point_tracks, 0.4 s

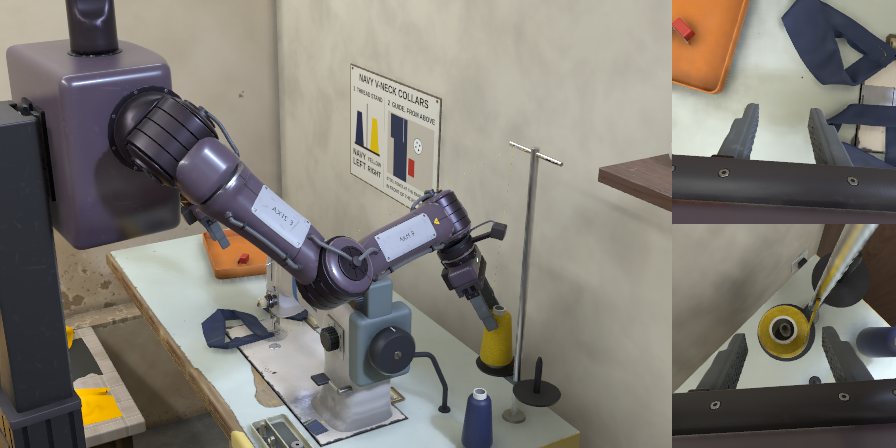R 285 164 1649, 49 84 22, -21 36 -91, 68. L -266 34 2061, 38 76 52, 47 32 -82, 45. Base. Camera 1724, -1 -93 -38
0: (460.7, 258.0, 1.622)
1: (492.1, 302.1, 1.689)
2: (489.4, 324.0, 1.609)
10: (194.3, 196.9, 1.999)
11: (223.9, 242.7, 2.034)
12: (213.5, 233.0, 2.088)
base: (0.000, 0.000, 0.000)

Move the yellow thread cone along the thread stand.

0: (469.4, 274.2, 1.630)
1: (500.3, 317.2, 1.697)
2: (498.1, 340.0, 1.617)
10: (194.3, 196.9, 1.998)
11: (224.0, 242.7, 2.034)
12: (213.6, 233.0, 2.087)
